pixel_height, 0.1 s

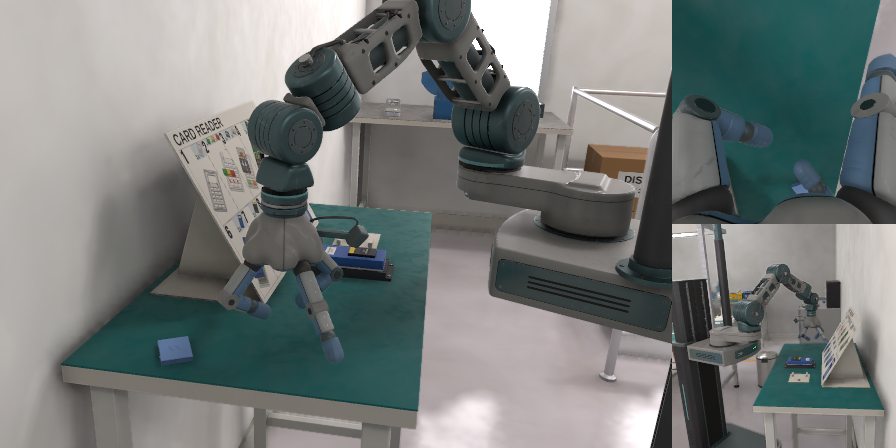R -60 388 738, -1 100 3, -82 1 -57, 40, tips 0 -30 128, 124 0 138, 0 30 128, -124 0 138. Base. Camera 429, 1 32 95, 100 -3 0

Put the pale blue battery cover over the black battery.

R245324037500515501501t500500500i500500501m500500499r500500500 B500500500
